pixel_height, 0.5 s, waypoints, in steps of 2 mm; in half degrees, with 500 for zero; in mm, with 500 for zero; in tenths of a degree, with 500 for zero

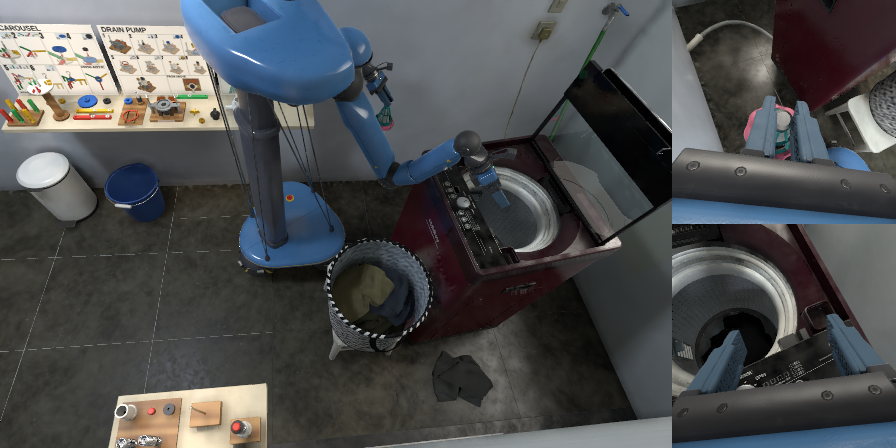R 583 903 695, 68 68 -26, -9 -27 -96, 85. L 312 1087 1323, 64 71 -30, -43 1 -90, 20. Base. Camera 2002, 6 85 53, 100 -7 0

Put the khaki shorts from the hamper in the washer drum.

R461214532502527502504 L388100458500500500481 B500500500
